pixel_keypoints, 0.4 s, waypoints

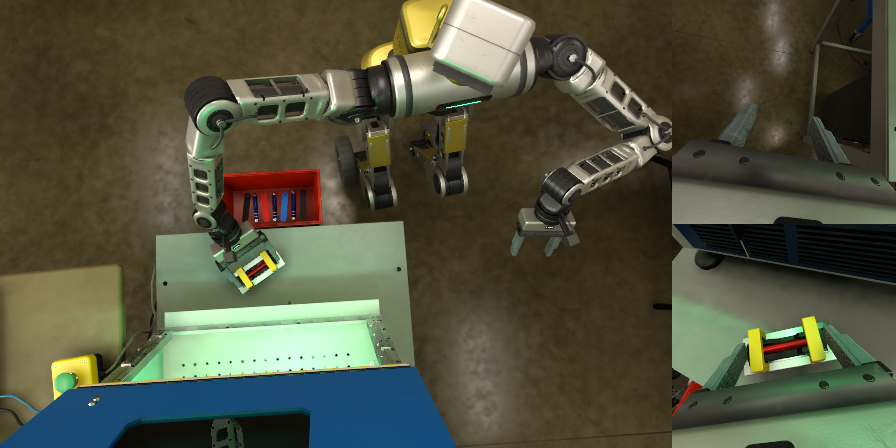R -198 112 1234, 40 67 63, -81 57 -9, 103. L 466 62 1179, -2 67 74, -100 -1 -1, 72. Base. Camera 1284, 1 -14 -99

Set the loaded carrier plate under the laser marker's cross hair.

R410506458442560455396569462 L710486500 B500500500
